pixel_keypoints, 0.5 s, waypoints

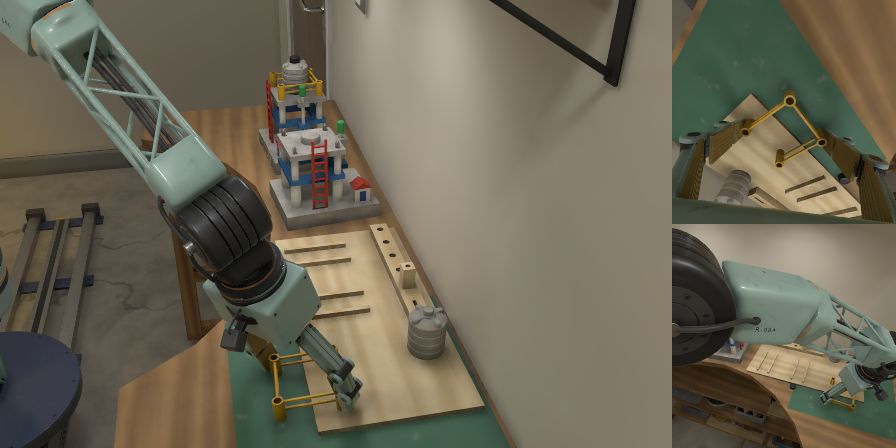R -42 230 1046, 26 68 68, -79 -26 56, 143. Camera 772, -1 -85 -53

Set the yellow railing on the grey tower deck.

R440469609489585591429534591
